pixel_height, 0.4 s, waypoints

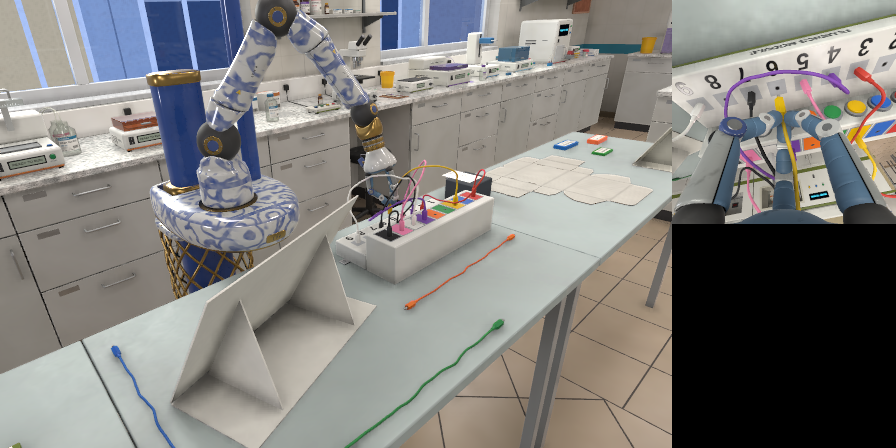R 133 465 1140, 27 95 -18, 96 -27 3, 3, tips 0 -11 146, 7 4 147, -7 4 147. Base. Camera 593, -2 42 91, 100 4 0

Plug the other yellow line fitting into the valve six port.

R390203115500500499497t500505497i498495498m501499500 B500499500
